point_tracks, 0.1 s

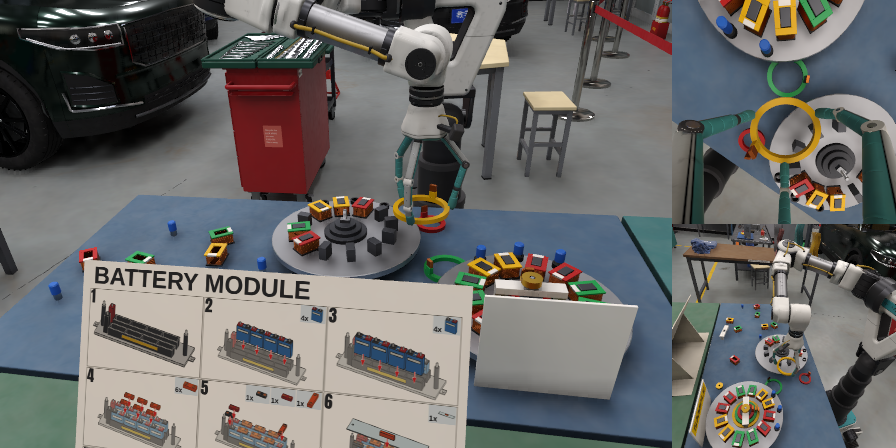R 167 -36 1005, 5 87 49, -100 5 1, 102, tips 0 -55 199, 52 29 199, -49 30 199. Base. Camera 573, -4 -87 -49
0: (423.4, 146.2, 0.947)
1: (452.7, 203.1, 1.005)
2: (389.8, 206.2, 1.006)
3: (0.000, -0.055, 0.199)
4: (0.052, 0.029, 0.199)
5: (-0.049, 0.030, 0.199)
base: (0.000, 0.000, 0.000)

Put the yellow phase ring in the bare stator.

0: (379.0, 143.6, 0.957)
1: (404.7, 197.0, 1.027)
2: (353.0, 205.8, 1.005)
3: (0.000, -0.040, 0.198)
4: (0.031, 0.015, 0.198)
5: (-0.032, 0.018, 0.198)
